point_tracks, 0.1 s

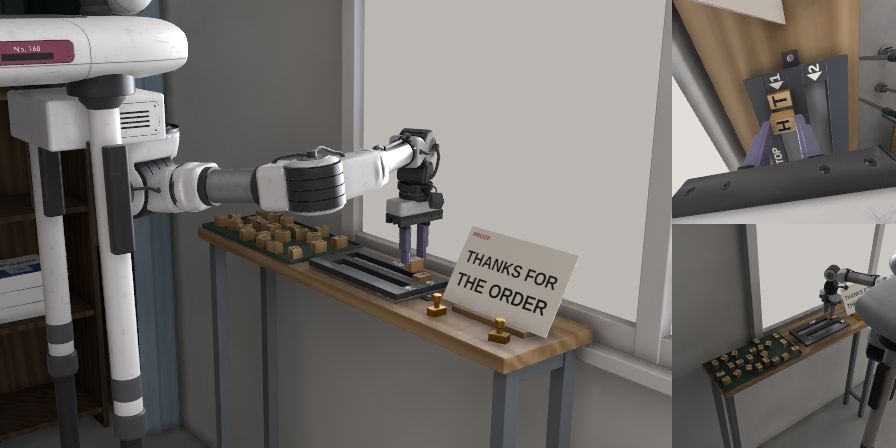R 155 65 1746, 0 97 26, -80 15 -58, 31. Base. Camera 564, 0 -97 -25
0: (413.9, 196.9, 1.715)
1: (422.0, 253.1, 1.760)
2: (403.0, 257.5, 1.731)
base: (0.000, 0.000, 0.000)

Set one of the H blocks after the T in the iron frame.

0: (413.9, 197.8, 1.716)
1: (416.3, 255.2, 1.752)
2: (408.8, 257.0, 1.741)
